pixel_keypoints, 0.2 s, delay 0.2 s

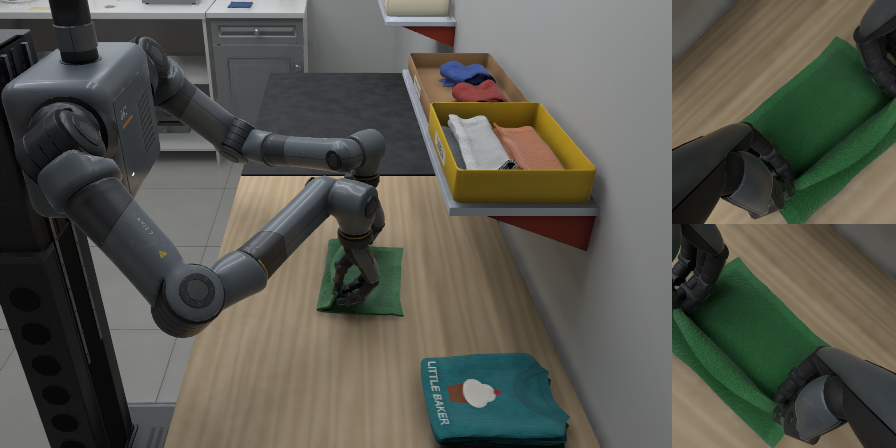R 6 132 1229, -58 68 45, 81 48 33, 0, tips 18 43 121, 24 58 125, 6 57 125, -13 51 121. L 29 37 1389, -58 67 45, -80 -58 -16, 0, tips 18 -45 121, 25 -58 125, 6 -56 124, -13 -52 121. Base. Camera 782, 0 -86 -51

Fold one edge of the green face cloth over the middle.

R535534498496592499511602502t499486502i500504499m500505500r499511500 L541466499506517500520530501t499514503i500496500m500494500r499490500 B500500500
